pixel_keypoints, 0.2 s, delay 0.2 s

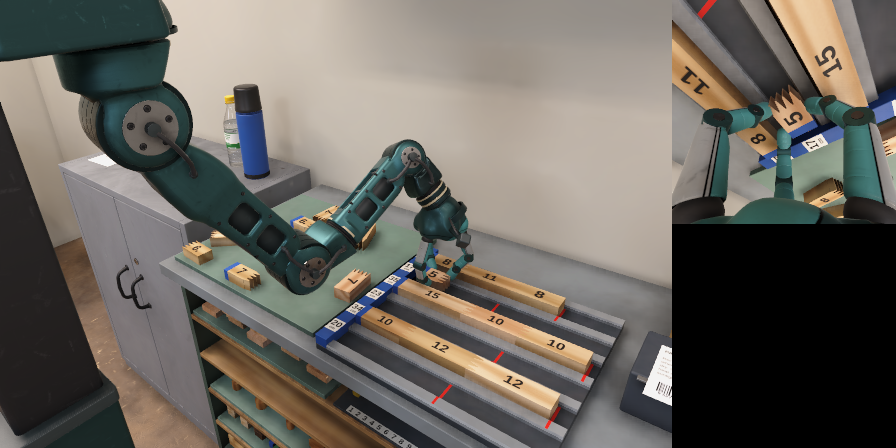R 201 95 968, 5 88 47, -96 -8 26, 38, tips 0 -24 152, 31 18 152, -20 12 151. Base. Camera 579, -5 -89 -46

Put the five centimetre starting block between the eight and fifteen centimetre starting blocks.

R603489500617572499584568501t500497500i502502500m497502500
